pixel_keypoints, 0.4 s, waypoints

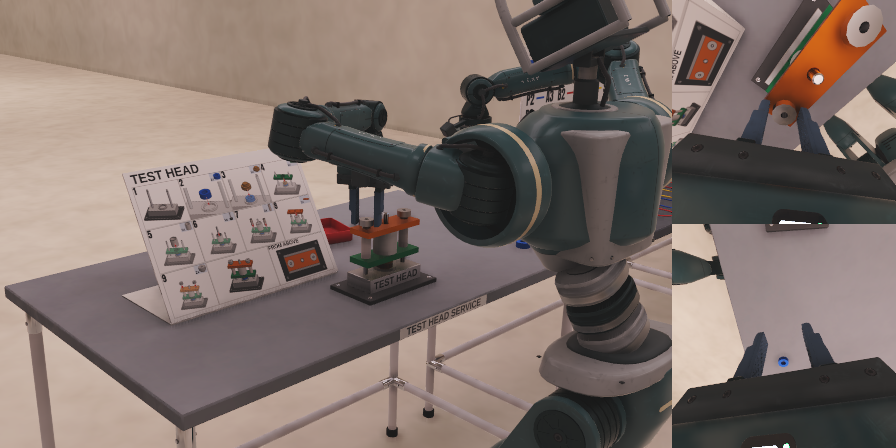R 299 -87 1771, -1 95 30, -79 -19 58, 46. L 61 -10 1616, 0 95 30, 92 11 -37, 37. Base. Camera 628, 0 -95 -30

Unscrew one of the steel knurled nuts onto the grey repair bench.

R637360500 L531404500532498490526485510 B500500500
